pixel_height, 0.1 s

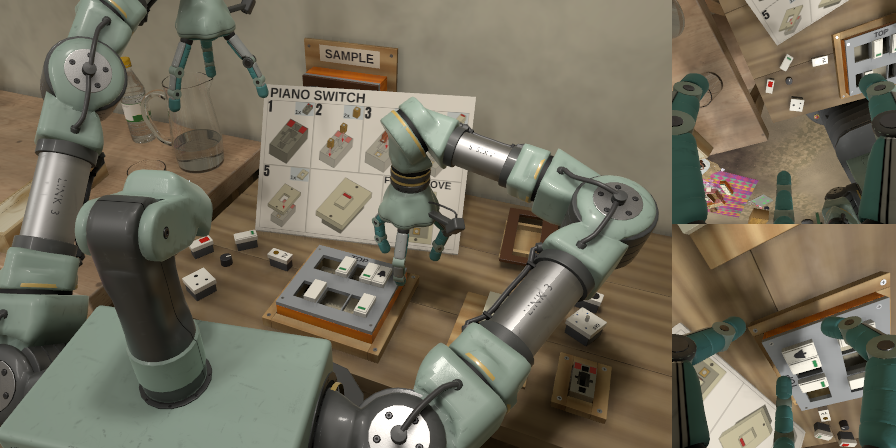R 93 605 717, 0 100 0, -98 0 -22, 80, tips 0 -48 146, 41 24 147, -41 24 147. L -217 366 894, 0 100 0, 97 0 -23, 142, tips 0 82 147, 71 -41 147, -71 -41 147. Base. Camera 707, -2 59 80, 100 4 0

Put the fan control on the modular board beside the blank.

R443263104500465500502t500500500i501501500m499500500 L216087341500500500500 B500500500
